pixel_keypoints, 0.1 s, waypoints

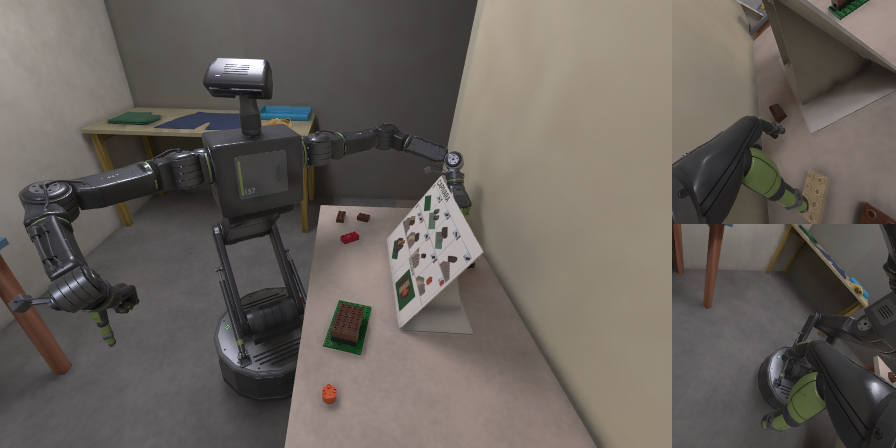R -514 233 761, -3 86 52, -30 -50 81, 86, tips 15 -4 124, 24 97 125, 7 97 125, -10 40 66, -22 39 59. L 425 -10 1213, -2 85 52, -7 -52 85, 96, tips 15 11 123, 24 -104 125, 6 -105 125, -10 -40 66, -21 -39 60. Base. Camera 680, 2 -85 -52

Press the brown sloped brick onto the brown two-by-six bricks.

R264588500275675496287621504i500500500m500500499l500500499 L626463477614495479624520477t500500499i500501500m500500500l500500499 B500500500
